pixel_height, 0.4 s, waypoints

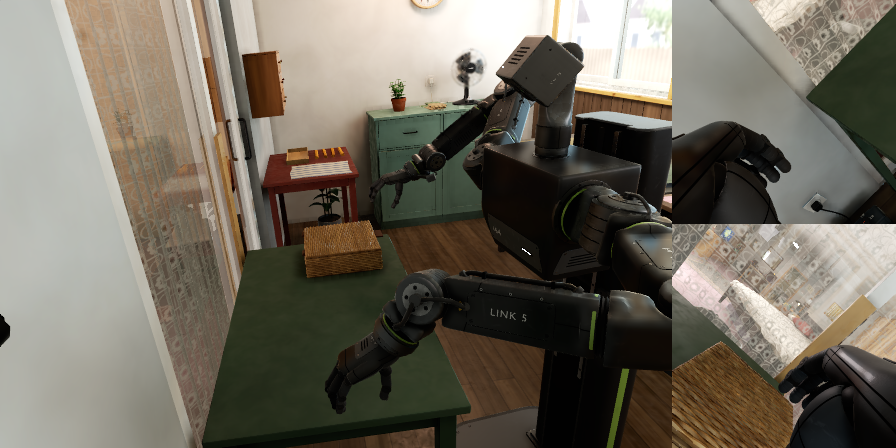R 106 477 1294, -41 91 -3, -91 -41 -9, 58, tips 13 4 105, 18 75 105, 3 75 105, -10 75 102, -22 73 92. L -5 494 509, 0 100 0, 100 0 -1, 50, tips 12 -8 104, 18 -71 106, 3 -70 105, -11 -71 102, -23 -73 92. Base. Camera 655, -4 38 92, 100 9 0

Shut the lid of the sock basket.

done
